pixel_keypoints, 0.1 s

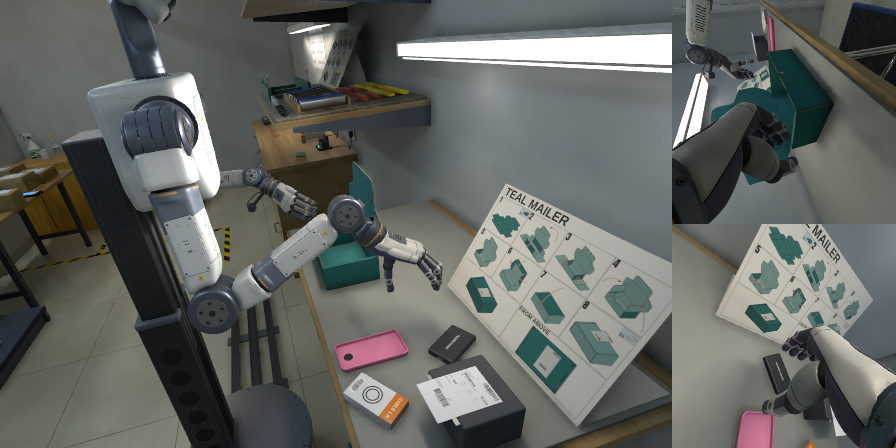R 166 129 809, 23 91 36, 97 -19 -15, 79, tips 15 -1 125, 21 94 125, 4 94 125, -13 94 122, -27 95 107. L -85 -35 1234, 85 34 40, -24 -41 88, 26, tips 15 -27 124, 21 -67 125, 3 -67 125, -13 -68 122, -28 -70 109. Base. Camera 1540, -11 -89 -45

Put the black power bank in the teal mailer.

R578519478560594494610593471t500500500i500500500m500500501r500500500l500500500 L441463500473478504475488497t500501500i500500500m500500500r500500500l500500500 B500500500
